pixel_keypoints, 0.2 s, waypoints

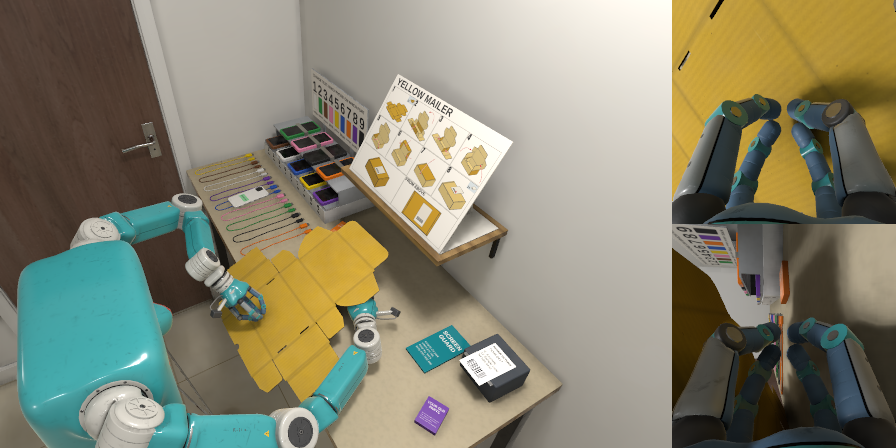R 70 192 1306, -5 -54 84, -64 66 39, 13, tips 0 -13 123, 13 0 123, 0 13 123, -13 0 123. L -221 257 1271, 65 69 31, -71 70 -8, 12, tips 0 13 123, 12 0 123, 0 -13 123, -19 0 125. Base. Camera 1900, 0 -76 -65

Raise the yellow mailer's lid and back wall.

R527640500527590498518602501t500499500i500500500r500500500 L395590512424636503433619503t500500500i500500500m500500500r505500498 B500500500
